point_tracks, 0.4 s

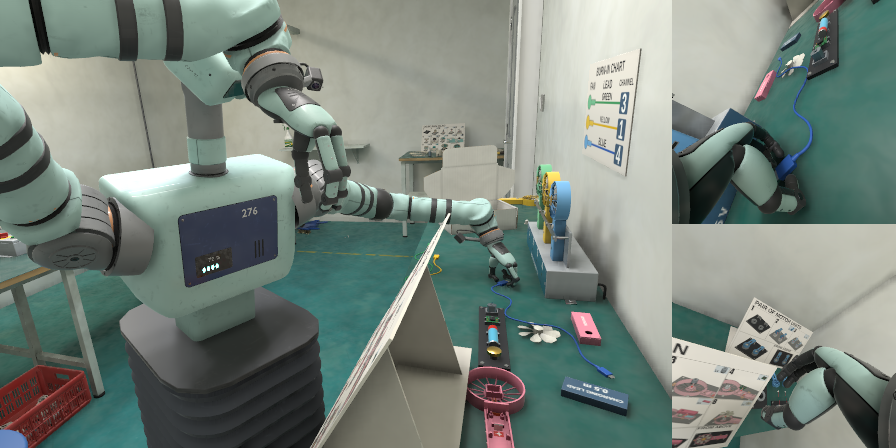R -18 -29 429, 7 96 27, 55 19 -81, 35, tips 12 15 104, 18 63 106, 4 63 105. L 449 165 1107, 7 96 27, -47 -21 86, 16, tips 14 -19 90, 14 -60 92, 6 -37 62. Base. Camera 485, -7 -96 -27
0: (308.3, 73.2, 0.396)
1: (304.9, 191.7, 0.451)
2: (332.6, 198.7, 0.406)
3: (0.012, 0.015, 0.104)
4: (0.018, 0.063, 0.106)
5: (0.004, 0.063, 0.105)
10: (503.4, 241.9, 1.074)
11: (496.4, 281.9, 1.122)
12: (507.4, 286.4, 1.091)
13: (0.014, -0.019, 0.090)
14: (0.014, -0.060, 0.092)
15: (0.006, -0.037, 0.062)
base: (0.000, 0.000, 0.000)

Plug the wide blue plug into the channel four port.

0: (308.1, 73.2, 0.397)
1: (304.9, 191.6, 0.451)
2: (332.5, 198.6, 0.406)
4: (0.018, 0.062, 0.106)
10: (503.2, 243.7, 1.076)
11: (496.1, 283.5, 1.125)
12: (507.2, 288.1, 1.093)
13: (0.014, -0.020, 0.090)
14: (0.014, -0.059, 0.091)
15: (0.006, -0.037, 0.061)
